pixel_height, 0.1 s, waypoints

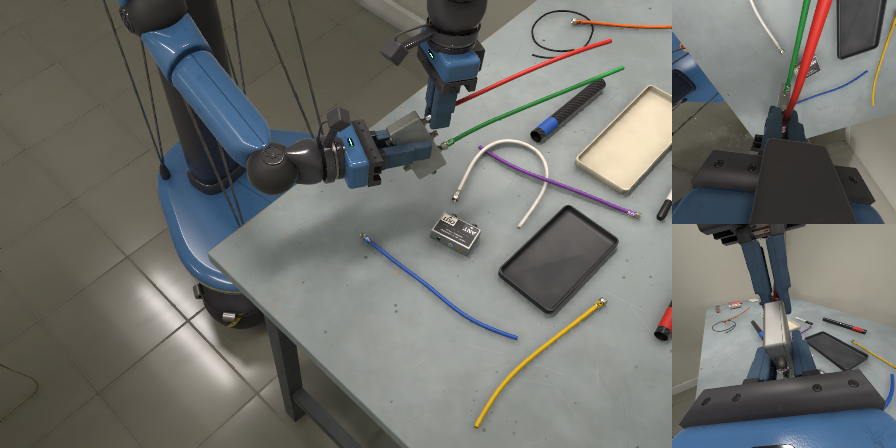R 115 759 660, 96 6 26, 27 -12 -96, 24. L 139 713 673, -4 99 -14, 27 -12 -95, 10. Base. Camera 932, -1 83 56, 100 1 0

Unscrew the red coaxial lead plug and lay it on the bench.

R418142173500500500477 L437114220500501500510 B500500500
